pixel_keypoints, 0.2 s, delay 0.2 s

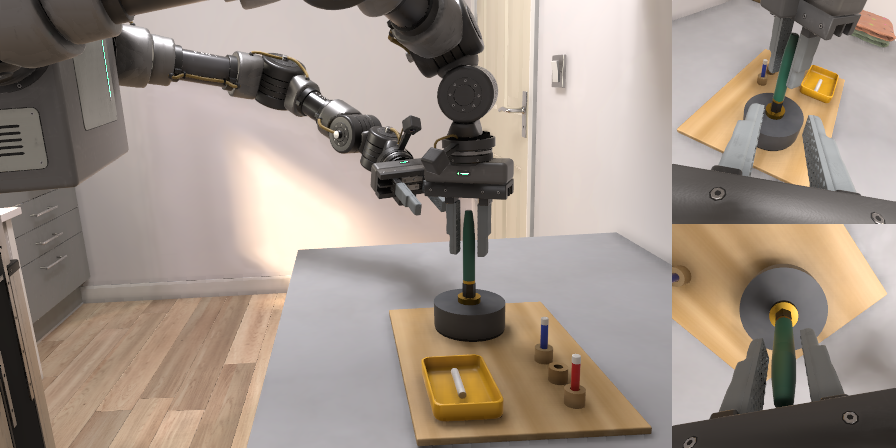R 186 30 821, 6 97 25, -88 -7 47, 28. L 147 -31 935, 29 51 -81, -96 13 -26, 34. Camera 378, -6 -97 -25

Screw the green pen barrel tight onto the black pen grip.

R630404500638531513623532487 L563420500
